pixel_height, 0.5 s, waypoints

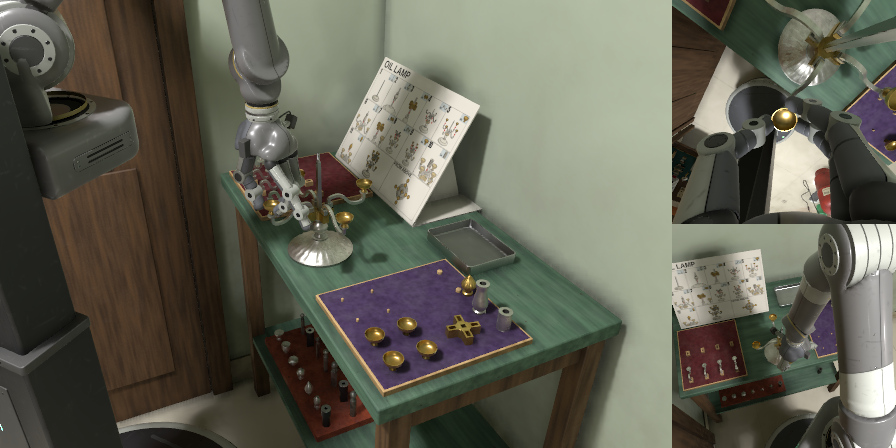R -134 567 1031, 0 100 0, 85 0 -52, 24, tips 0 -25 176, 30 10 178, 0 22 177, -30 109 168. Base. Camera 712, 0 51 86, 100 1 0

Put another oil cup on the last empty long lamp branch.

R268203142500500500485t500502500i500499500m500496499r500500500 B500500500
